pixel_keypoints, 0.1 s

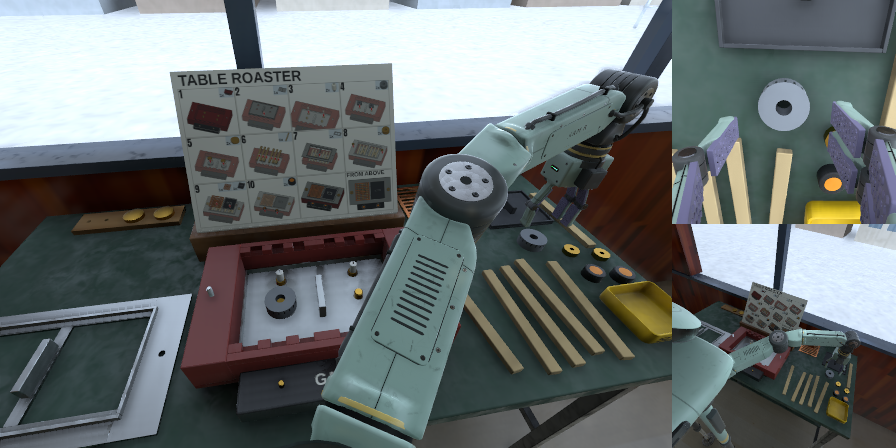R 444 -16 629, 0 76 65, 99 -10 12, 74. Base. Camera 478, 0 -76 -65

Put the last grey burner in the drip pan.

R734416506686493505726486505 B500500500
